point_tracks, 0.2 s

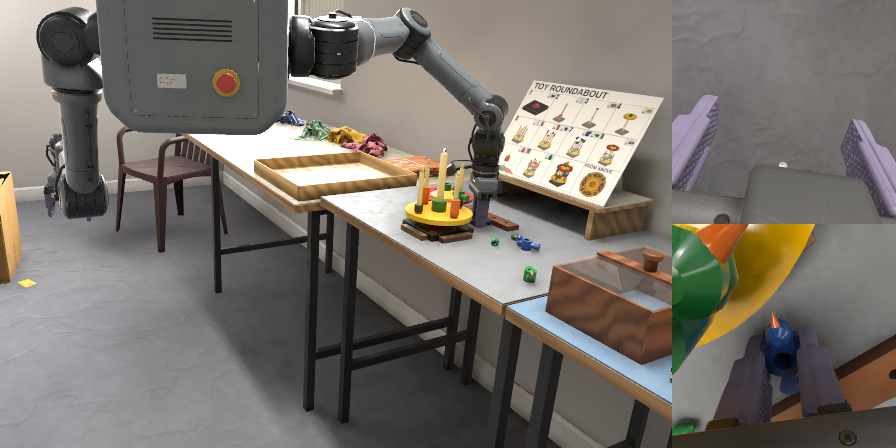R 379 -10 1572, -4 94 33, -2 -33 94, 23. L -755 -31 1689, -16 85 51, 99 12 12, 94. Base. Camera 1300, 4 -95 -32
0: (483.4, 175.3, 1.533)
1: (480.0, 221.9, 1.552)
2: (476.0, 216.7, 1.592)
10: (67.0, 174.8, 1.629)
11: (90.5, 214.7, 1.696)
12: (48.8, 209.8, 1.682)
base: (0.000, 0.000, 0.000)

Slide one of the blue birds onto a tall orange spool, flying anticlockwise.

0: (484.5, 166.9, 1.526)
1: (480.0, 212.5, 1.556)
2: (478.0, 210.1, 1.575)
10: (67.0, 174.8, 1.629)
11: (90.5, 214.7, 1.696)
12: (48.9, 209.8, 1.682)
